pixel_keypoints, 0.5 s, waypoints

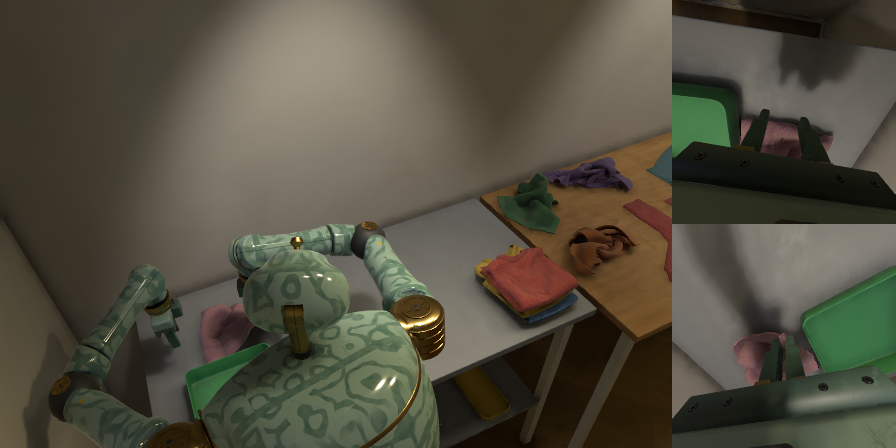R -189 223 1327, 6 76 65, 14 64 -76, 6. L -417 288 1340, 11 74 67, -31 -61 73, 41. Base. Camera 1152, -6 -76 -64

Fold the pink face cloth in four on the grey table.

R419579499427620501427635496 L324621500 B500500500
